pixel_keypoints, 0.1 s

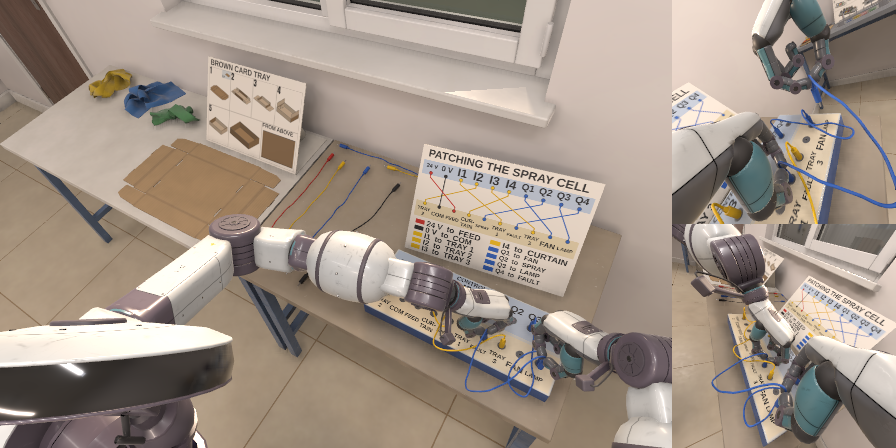R 417 269 913, -6 66 74, -20 -74 64, 0, tips 24 45 134, 28 65 136, 9 56 79. L 344 245 1045, 21 63 75, -96 29 3, 0, tips 23 -44 133, 28 -66 136, 9 -56 79. Base. Camera 1084, -14 -61 -78

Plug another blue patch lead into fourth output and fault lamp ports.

R732654501709705501704691501t500506497i501494497m500499501 L650620502644661502651657502t501493499i501507497m500500500 B500500500
